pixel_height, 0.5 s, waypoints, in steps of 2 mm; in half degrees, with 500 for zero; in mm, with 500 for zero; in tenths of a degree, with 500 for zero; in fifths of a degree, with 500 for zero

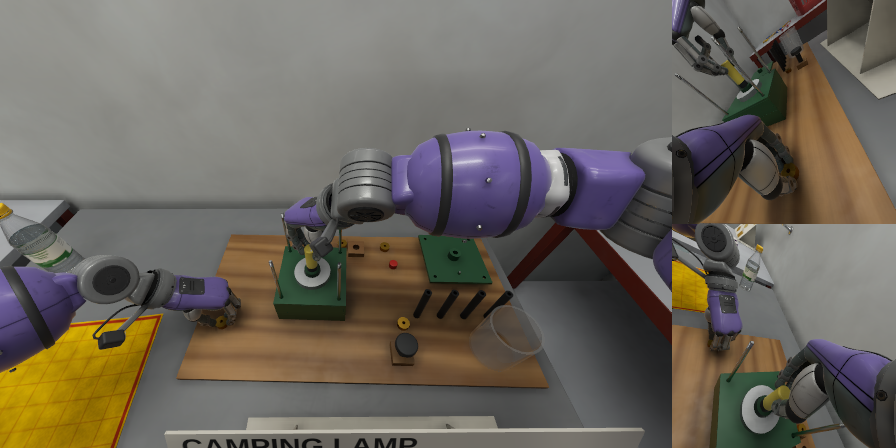R -50 393 301, 2 100 1, -77 1 64, 14, tips 15 29 124, 23 58 125, 6 59 124, -10 43 56. L -235 532 228, 0 100 0, -94 0 -34, 15, tips 15 -28 125, 24 -60 126, 6 -56 126, -10 -41 59. Base. Head 0 47. Camera 1288, 0 73 68, 100 0 0

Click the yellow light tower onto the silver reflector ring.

R309253440500500500486t504528490i498487495m499487493r500500500 L221318378500500500485t502481494i498510497m499510495r500499498 B500500500
